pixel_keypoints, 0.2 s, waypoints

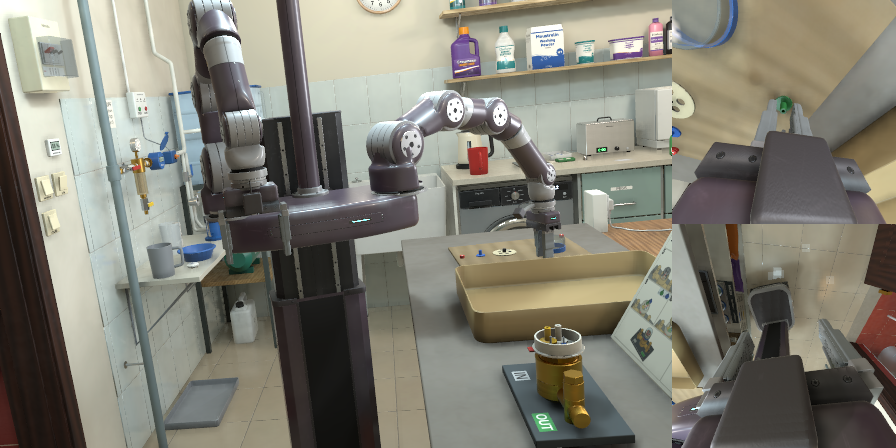R -142 51 1149, 11 97 20, -97 14 -17, 94. L 590 82 1775, 11 97 19, 30 15 -94, 22. Base. Camera 1394, -11 -97 -20

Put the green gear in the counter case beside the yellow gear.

R413444500453533500391547500 L704481500 B500500500
